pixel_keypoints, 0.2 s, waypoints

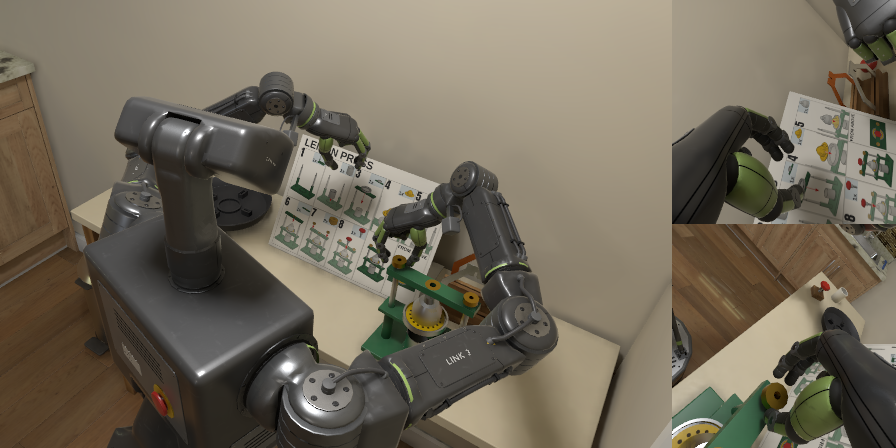R 122 66 1115, -7 78 62, -95 -25 20, 33, tips 14 22 125, 24 70 126, 6 70 125, -10 40 66, -21 39 60. L 21 -130 1207, 16 62 77, -99 14 9, 34, tips 14 -22 124, 24 -71 125, 6 -71 125, -10 -40 66, -21 -39 60. Base. Camera 977, 7 -78 -62

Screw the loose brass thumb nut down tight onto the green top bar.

R570477501574553501551545500t501502499i500501500m500500500r500500500l500500500 L500344500495411500522405500t500501500i500499500m500501500r500500500l500499499 B500500500
